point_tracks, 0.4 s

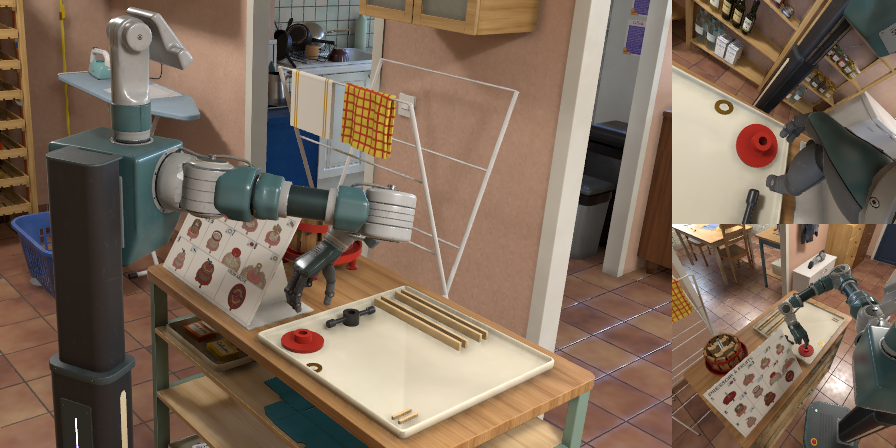R -54 176 1868, -8 94 34, -86 10 -50, 61, tips 15 9 125, 23 85 125, 7 85 125, -10 40 66, -22 39 60. Base. Camera 903, 5 -94 -35
0: (314.9, 251.8, 1.827)
1: (326.8, 298.7, 1.888)
2: (295.0, 304.2, 1.847)
3: (0.015, 0.009, 0.125)
4: (0.023, 0.085, 0.125)
5: (0.007, 0.085, 0.125)
6: (-0.010, 0.040, 0.066)
7: (-0.022, 0.039, 0.060)
base: (0.000, 0.000, 0.000)

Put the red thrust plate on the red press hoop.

0: (305.3, 270.0, 1.800)
1: (317.6, 315.5, 1.866)
2: (287.6, 324.3, 1.818)
3: (0.015, 0.008, 0.125)
5: (0.006, 0.085, 0.125)
7: (-0.021, 0.039, 0.059)
